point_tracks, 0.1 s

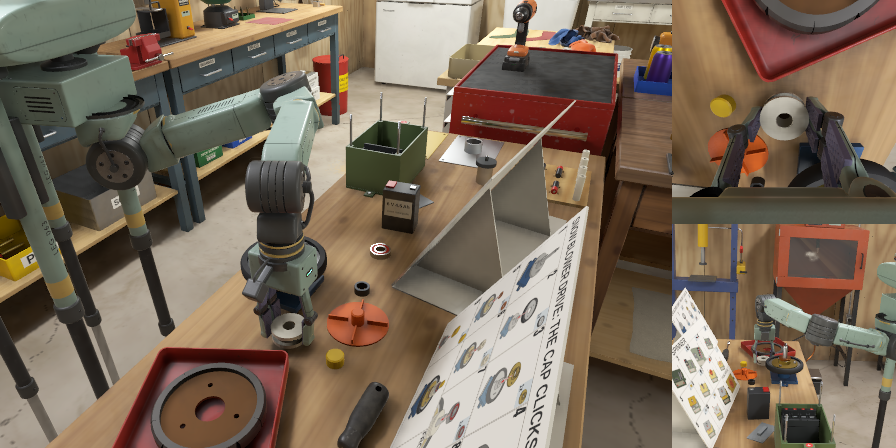R -73 161 760, 2 85 52, -90 -22 38, 54. Base. Camera 570, -2 -85 -53
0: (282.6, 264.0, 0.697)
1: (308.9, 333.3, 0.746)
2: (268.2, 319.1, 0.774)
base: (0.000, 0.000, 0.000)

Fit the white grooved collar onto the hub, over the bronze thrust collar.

0: (280.5, 241.9, 0.677)
1: (305.0, 313.8, 0.728)
2: (268.4, 301.6, 0.752)
